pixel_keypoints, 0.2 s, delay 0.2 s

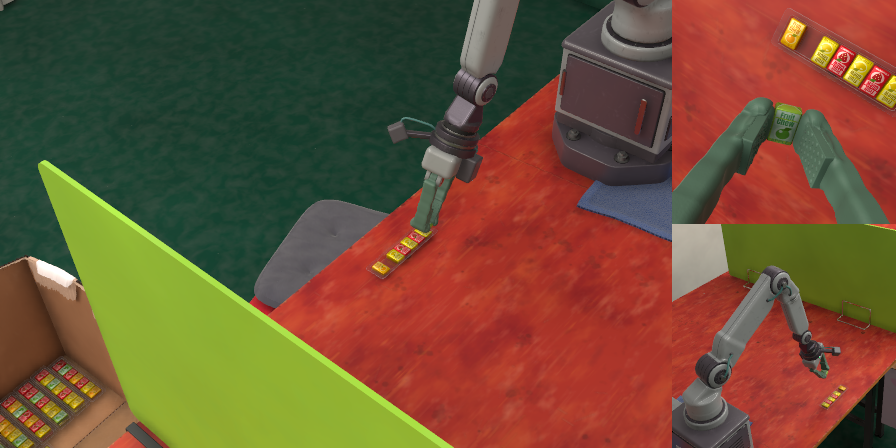R 134 -9 1351, -27 84 47, 47 -31 83, 16. Camera 1041, -5 -72 -69

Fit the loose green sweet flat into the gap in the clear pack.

R593388509561494511572488507
